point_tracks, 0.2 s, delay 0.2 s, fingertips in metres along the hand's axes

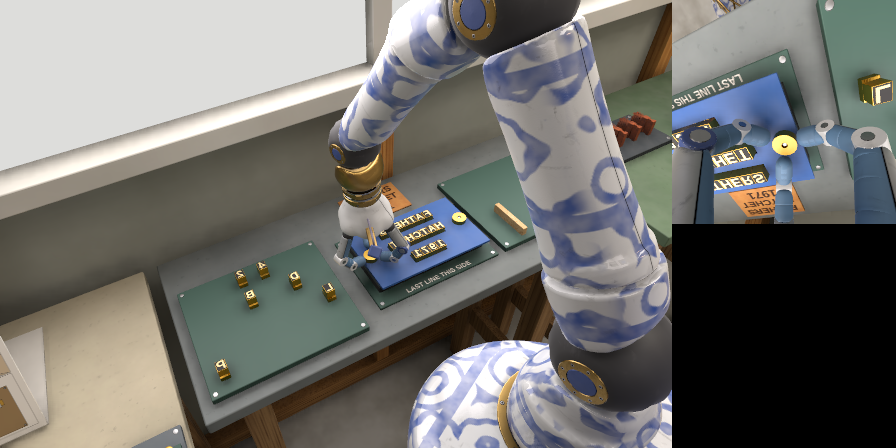R 63 57 853, 14 68 71, -91 -19 36, 31, tips 0 -24 132, 20 11 133, -20 12 132. Base. Camera 665, -6 -72 -69
0: (363.6, 207.3, 0.767)
1: (384.1, 258.5, 0.844)
2: (357.2, 252.4, 0.862)
3 thumb: (0.000, -0.024, 0.132)
4 index: (0.020, 0.011, 0.133)
5 middle: (-0.020, 0.012, 0.132)
base: (0.000, 0.000, 0.000)

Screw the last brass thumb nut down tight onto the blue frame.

0: (363.6, 207.3, 0.767)
1: (382.0, 248.6, 0.860)
2: (358.7, 262.6, 0.846)
3 thumb: (0.000, -0.023, 0.132)
5 middle: (-0.019, 0.011, 0.132)
